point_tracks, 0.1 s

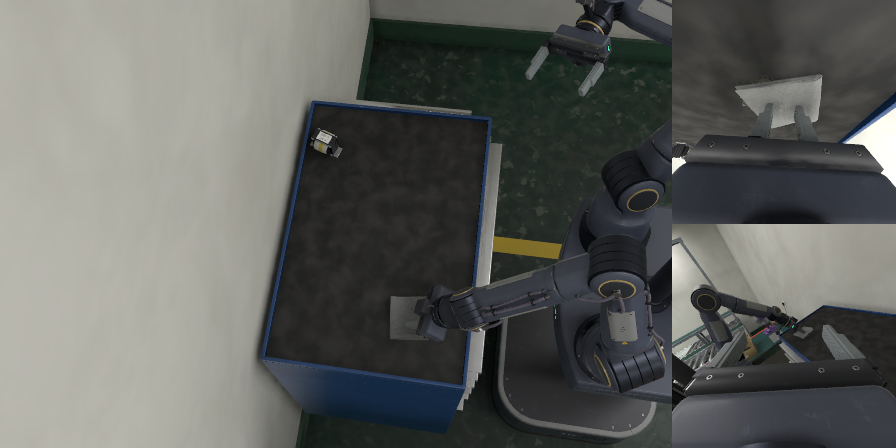R 451 -293 1528, -57 80 -20, -73 -39 57, 110. L 176 209 1686, -41 19 89, -32 89 -33, 30. Camera 1667, -8 -38 -92
0: (585.5, 35.7, 1.552)
1: (584.9, 88.6, 1.491)
2: (527.8, 70.9, 1.565)
10: (441.6, 311.6, 1.579)
11: (409.7, 326.3, 1.677)
12: (416.1, 305.6, 1.694)

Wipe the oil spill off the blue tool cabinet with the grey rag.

0: (585.5, 35.7, 1.552)
1: (584.8, 88.6, 1.492)
2: (527.8, 70.9, 1.565)
10: (450.9, 310.3, 1.583)
11: (419.3, 325.3, 1.683)
12: (425.6, 304.6, 1.699)
